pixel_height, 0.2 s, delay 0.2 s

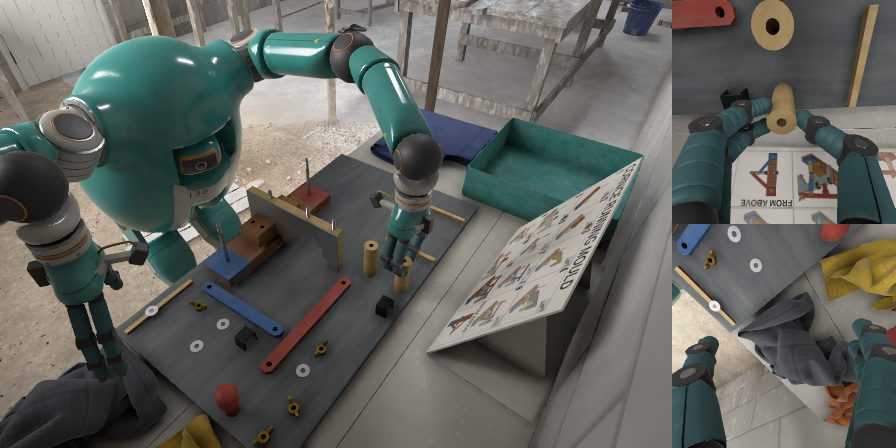R -317 485 338, -1 100 1, 32 1 -95, 126, tips 0 -75 146, 12 74 147, -12 74 147. L 121 595 544, 1 100 -1, 67 0 74, 20, tips 0 19 145, 12 -19 146, -12 -19 146. Base. Camera 686, -1 67 74, 100 2 0

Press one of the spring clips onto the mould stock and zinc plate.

Rt500500500i500499500m500501500 L404260091500500500480t500476490i500520493m500519492
